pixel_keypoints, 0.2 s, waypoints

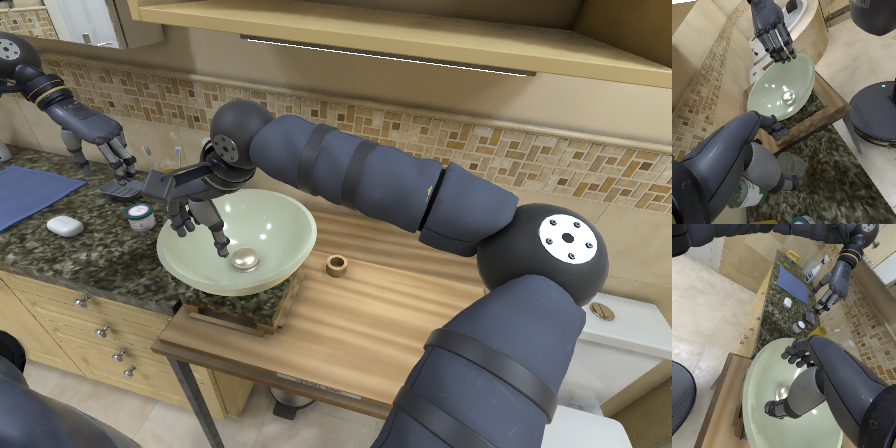R -210 22 499, -7 78 62, -85 -37 37, 71, tips 15 4 125, 21 89 125, 4 90 125, -13 90 122, -28 91 108. L -454 -99 628, -8 78 62, -98 -18 10, 65, tips 15 -7 125, 24 -86 126, 6 -87 126, -10 -40 66, -21 -39 60. Camera 1481, 7 -78 -62

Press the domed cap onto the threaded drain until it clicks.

done
